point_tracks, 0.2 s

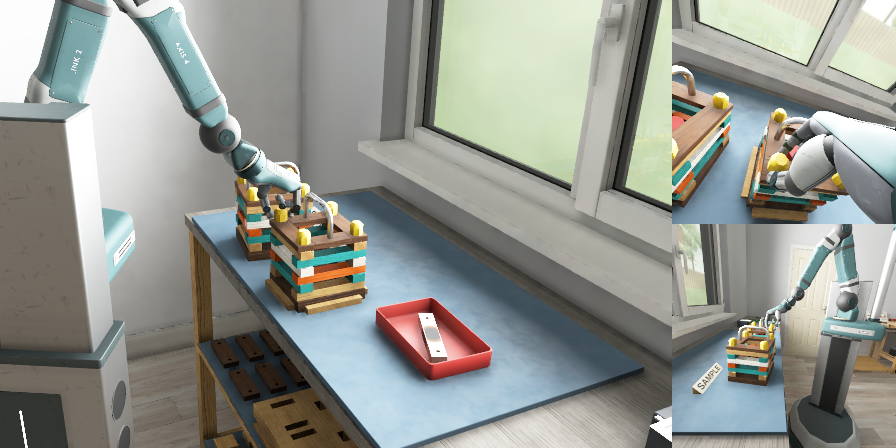R -114 -24 1454, -6 75 66, 99 -2 11, 14, tips 14 26 124, 16 66 125, 6 43 73. Base. Camera 714, 3 -92 -38
0: (280.3, 164.4, 1.375)
1: (271.7, 211.4, 1.452)
2: (288.0, 211.1, 1.456)
3: (0.014, 0.026, 0.124)
4: (0.016, 0.066, 0.125)
5: (0.006, 0.043, 0.073)
base: (0.000, 0.000, 0.000)

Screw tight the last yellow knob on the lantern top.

0: (281.0, 156.2, 1.401)
1: (271.5, 212.0, 1.447)
2: (288.7, 209.3, 1.462)
3: (0.015, 0.023, 0.124)
4: (0.016, 0.069, 0.125)
5: (0.006, 0.043, 0.074)
